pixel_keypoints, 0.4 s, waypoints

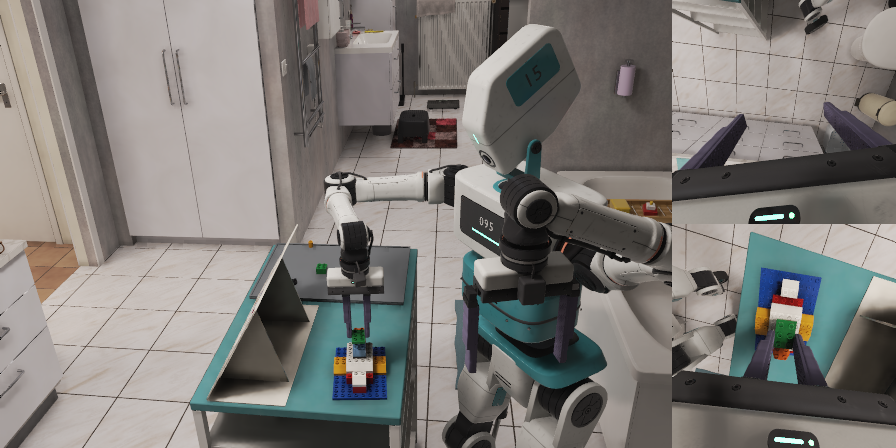R 54 257 1522, 6 90 44, -100 3 6, 31. L 273 202 961, 6 90 44, 99 -10 7, 128. Base. Camera 1016, -6 -90 -44

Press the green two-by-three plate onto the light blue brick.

R519601505526664505518663504 B500500500
